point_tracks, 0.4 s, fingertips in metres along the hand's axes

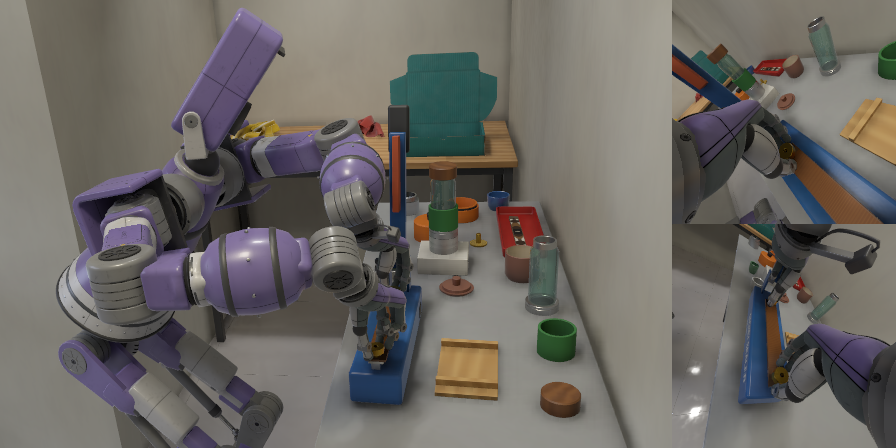R 64 192 1099, 6 93 37, 62 -32 71, 28, tips 15 25 125, 24 68 126, 6 68 125, -10 40 65. L 105 119 1281, 5 93 37, -57 33 -75, 28, tips 16 -26 125, 23 -68 125, 7 -68 125, -10 -40 65. Base. Camera 682, -6 -93 -37
0: (372.3, 276.3, 1.055)
1: (366.5, 351.5, 1.082)
2: (384.2, 337.8, 1.116)
3 thumb: (0.015, 0.025, 0.125)
4 index: (0.024, 0.068, 0.126)
5 middle: (0.006, 0.068, 0.125)
6 ring: (-0.010, 0.040, 0.065)
10: (390.4, 227.1, 1.237)
11: (385.4, 292.8, 1.263)
12: (398.4, 282.4, 1.299)
13 thumb: (0.016, -0.026, 0.125)
14 index: (0.023, -0.068, 0.125)
15 middle: (0.007, -0.068, 0.125)
16 ring: (-0.010, -0.040, 0.065)
base: (0.000, 0.000, 0.000)

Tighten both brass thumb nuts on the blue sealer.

0: (372.0, 276.1, 1.055)
1: (367.0, 351.0, 1.083)
2: (382.9, 337.9, 1.116)
3 thumb: (0.015, 0.028, 0.125)
4 index: (0.023, 0.065, 0.126)
5 middle: (0.006, 0.067, 0.125)
6 ring: (-0.010, 0.041, 0.065)
10: (390.1, 226.7, 1.237)
11: (386.0, 292.3, 1.263)
12: (398.1, 282.0, 1.299)
13 thumb: (0.015, -0.027, 0.125)
14 index: (0.023, -0.069, 0.125)
15 middle: (0.007, -0.066, 0.125)
